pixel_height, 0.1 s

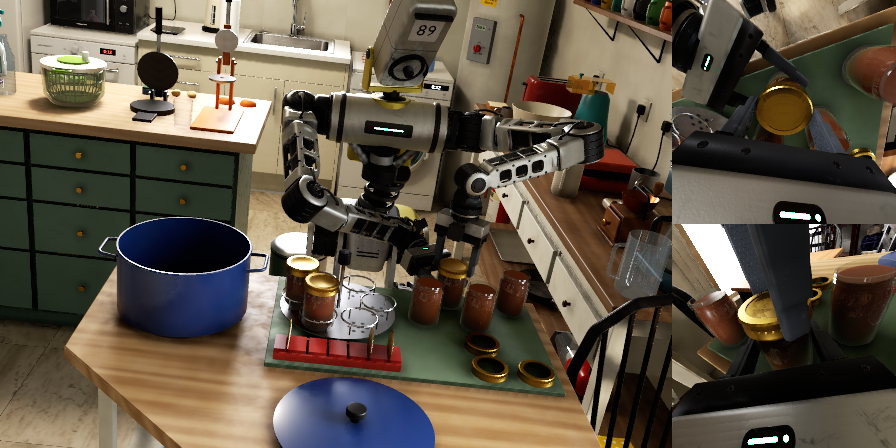R 353 757 1497, 55 22 -81, -83 0 -56, 67. L 353 708 1497, -1 100 0, 85 0 -53, 71. Base. Camera 817, 5 39 92, 99 -12 0

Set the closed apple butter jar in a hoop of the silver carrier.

R449283060500498500519 L453264109500502500492
